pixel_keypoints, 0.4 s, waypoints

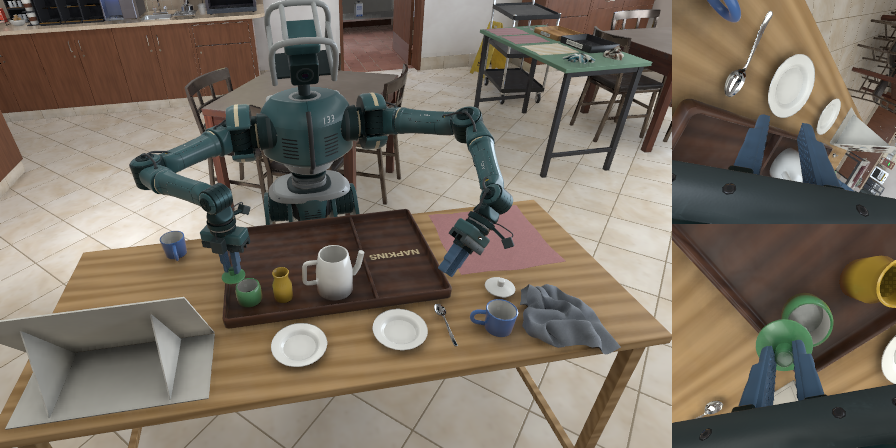R -272 114 1179, 5 83 55, 96 11 -26, 18. L 277 112 1122, -56 83 8, -61 -34 -72, 30. Base. Camera 863, -4 -83 -56

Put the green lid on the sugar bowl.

R400509500402564499414567500 L637506500 B500500500
